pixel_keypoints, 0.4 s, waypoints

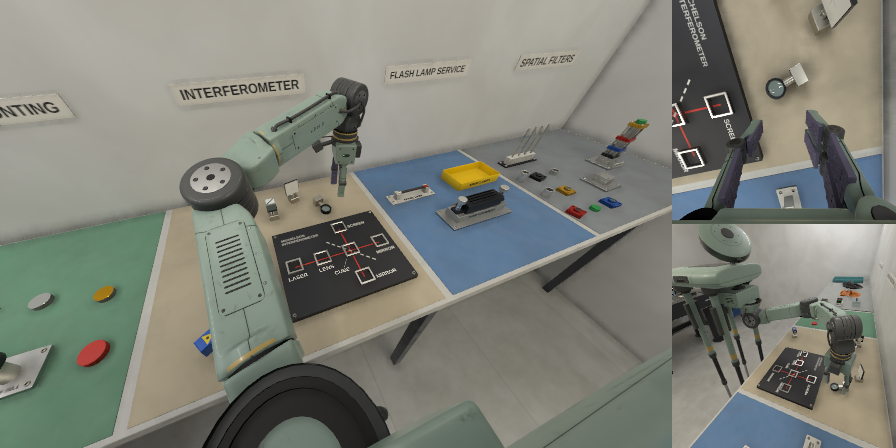R 11 -121 692, -8 71 70, -14 -70 70, 54. Base. Camera 493, 0 -71 -70

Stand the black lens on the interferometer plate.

R500389486507452498495434487 B500500500
